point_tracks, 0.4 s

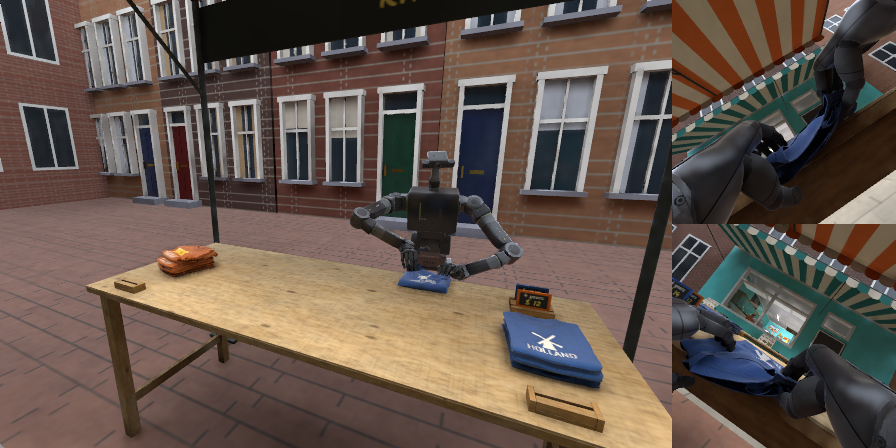R 367 216 1439, -6 79 -60, -15 -61 -78, 5, tips 16 39 123, 21 59 126, 4 59 125, -12 54 122, -28 54 109. L 480 254 1392, -60 51 -62, 24 85 46, 60, tips 15 -9 124, 21 -84 125, 4 -85 125, -12 -85 122, -27 -88 110. Base. Camera 545, 0 -98 -22
0: (410.8, 247.4, 1.512)
1: (412.8, 270.2, 1.449)
2: (413.1, 267.6, 1.429)
3: (0.016, 0.039, 0.123)
4: (0.021, 0.059, 0.126)
5: (0.004, 0.059, 0.125)
6: (-0.012, 0.054, 0.122)
7: (-0.028, 0.054, 0.109)
10: (450.0, 263.3, 1.467)
11: (441.1, 285.5, 1.411)
12: (439.7, 272.0, 1.374)
13: (0.015, -0.009, 0.124)
14: (0.021, -0.084, 0.125)
15: (0.004, -0.085, 0.125)
16: (-0.012, -0.085, 0.122)
17: (-0.027, -0.088, 0.110)
base: (0.000, 0.000, 0.000)

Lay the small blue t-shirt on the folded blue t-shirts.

0: (410.8, 247.6, 1.512)
1: (412.8, 270.2, 1.447)
2: (413.0, 268.1, 1.432)
3: (0.018, 0.058, 0.115)
4: (0.020, 0.045, 0.121)
5: (0.004, 0.052, 0.123)
6: (-0.012, 0.053, 0.122)
10: (449.8, 265.0, 1.458)
11: (440.8, 287.5, 1.400)
12: (439.3, 272.0, 1.362)
13: (0.015, -0.004, 0.124)
14: (0.021, -0.090, 0.126)
15: (0.004, -0.090, 0.125)
16: (-0.012, -0.089, 0.122)
17: (-0.027, -0.091, 0.109)
